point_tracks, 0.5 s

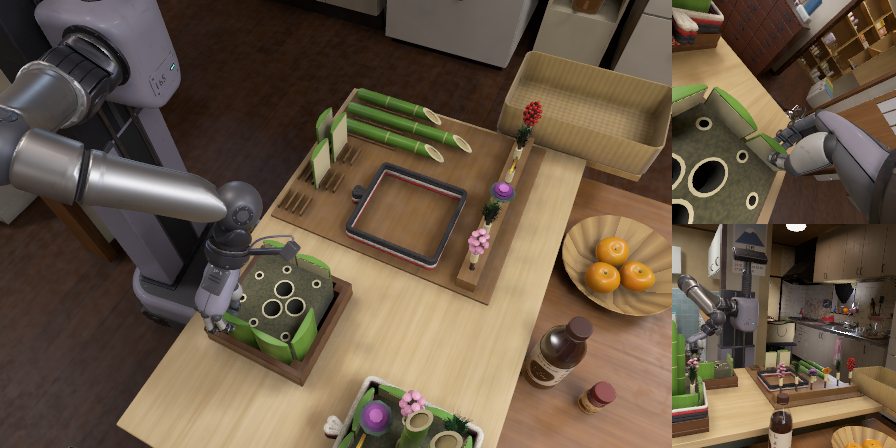R -168 151 802, 3 57 82, -47 73 -49, 6, tips 12 29 104, 20 48 105, 5 48 105, -9 36 47. Base. Camera 851, -4 -56 -83
0: (211.7, 282.2, 0.704)
1: (233.9, 311.4, 0.808)
2: (224.3, 325.1, 0.796)
3: (0.012, 0.029, 0.104)
4: (0.020, 0.048, 0.105)
5: (0.005, 0.048, 0.105)
6: (-0.009, 0.036, 0.047)
base: (0.000, 0.000, 0.000)

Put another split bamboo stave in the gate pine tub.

0: (212.1, 283.6, 0.707)
1: (235.2, 310.9, 0.813)
2: (223.5, 327.7, 0.797)
3: (0.012, 0.026, 0.104)
4: (0.021, 0.052, 0.106)
5: (0.005, 0.052, 0.105)
